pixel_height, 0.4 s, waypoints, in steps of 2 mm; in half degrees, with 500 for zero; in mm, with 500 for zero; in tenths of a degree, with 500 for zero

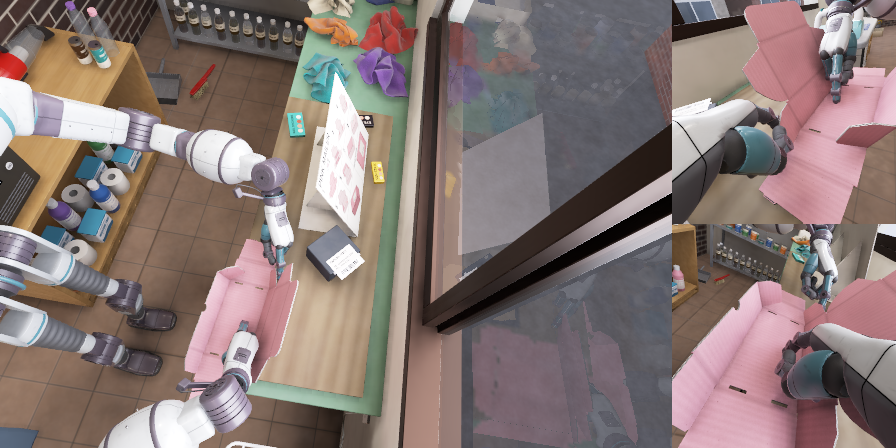R -146 1103 132, -14 99 3, 32 2 95, 0, tips 44 96 117, 40 136 149, 8 50 80. L -83 1098 421, -23 93 -28, -60 9 80, 0, tips 44 -96 117, 40 -137 149, 7 -50 80. Base. Camera 1949, 10 90 43, 99 -11 0

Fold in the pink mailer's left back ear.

R237354418494499502500t500500500i499489503m500500500 L260252432506512489500t500501501i500501501m500500500 B500500500
